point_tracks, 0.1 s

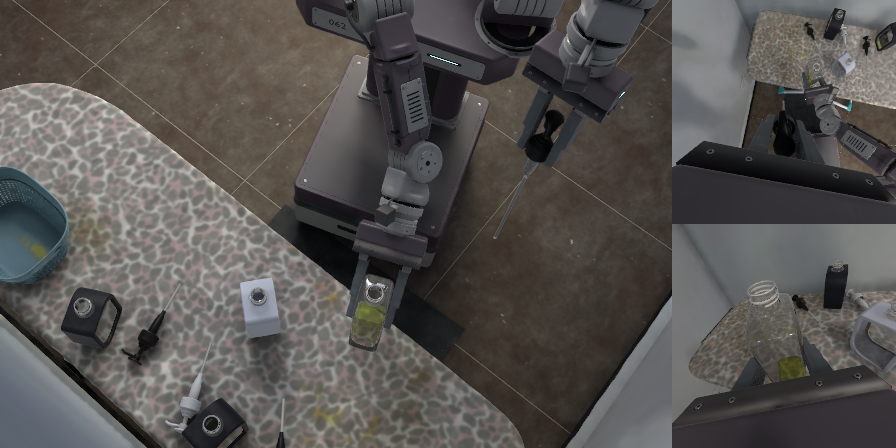R 56 147 1335, -27 95 14, -96 -28 9, 51. L 263 -100 1060, -16 62 76, -76 -58 31, 32. Camera 2107, 2 -40 -92
0: (389.5, 243.1, 1.318)
1: (390.3, 319.7, 1.332)
2: (348.3, 307.1, 1.338)
10: (575.8, 74.3, 0.968)
11: (523.1, 134.4, 1.068)
12: (556.5, 156.3, 1.052)

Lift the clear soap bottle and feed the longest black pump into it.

0: (394.9, 235.4, 1.294)
1: (395.0, 313.3, 1.306)
2: (354.8, 301.9, 1.312)
10: (575.9, 73.6, 0.968)
11: (525.0, 135.0, 1.067)
12: (554.6, 154.4, 1.053)
